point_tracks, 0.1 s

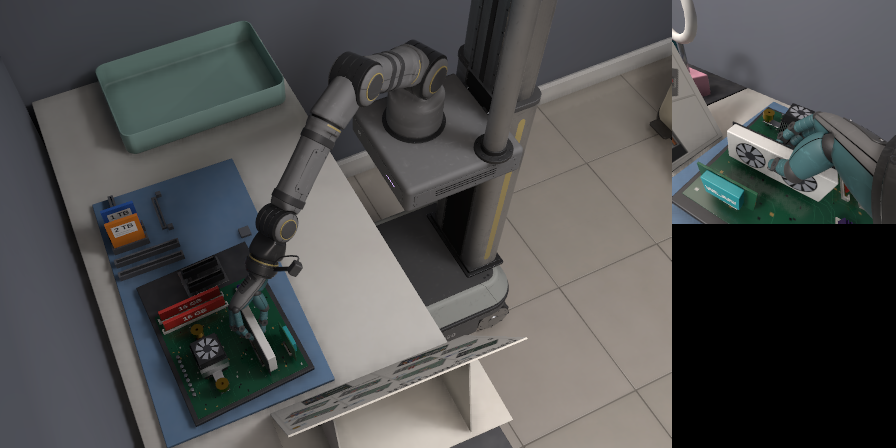R -155 206 1474, 24 88 42, -89 37 -28, 12, tips 13 27 104, 21 52 105, 6 52 104. Base. Camera 1398, -2 -58 -81
0: (236.5, 277.2, 1.424)
1: (262.3, 326.5, 1.478)
2: (247.1, 333.3, 1.470)
3: (0.013, 0.027, 0.104)
4: (0.021, 0.052, 0.105)
5: (0.006, 0.052, 0.104)
base: (0.000, 0.000, 0.000)

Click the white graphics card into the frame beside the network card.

0: (237.6, 280.7, 1.435)
1: (260.4, 330.6, 1.488)
2: (251.0, 334.9, 1.482)
3: (0.020, 0.071, 0.074)
4: (0.016, 0.029, 0.093)
5: (0.004, 0.028, 0.090)
